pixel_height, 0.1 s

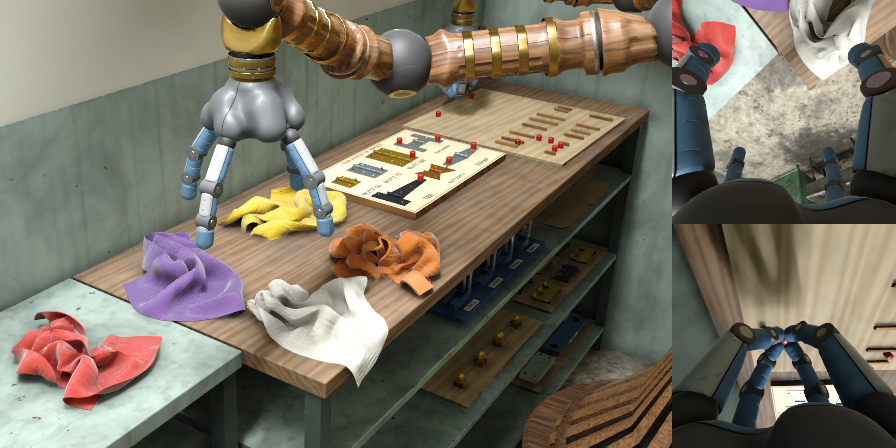R 334 665 2242, 0 100 1, 14 1 -99, 7, tips 0 -12 178, 13 0 178, 0 14 178, -13 -1 178. L -98 486 1081, 0 100 0, 49 0 87, 195, tips 0 110 179, 110 0 179, 0 -110 179, -110 0 179. Base. Camera 746, 1 43 90, 100 -2 0

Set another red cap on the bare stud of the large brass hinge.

R445095081500500500493t500522485i466500475m500468476r532501475 L253205259500500500500 B500500500
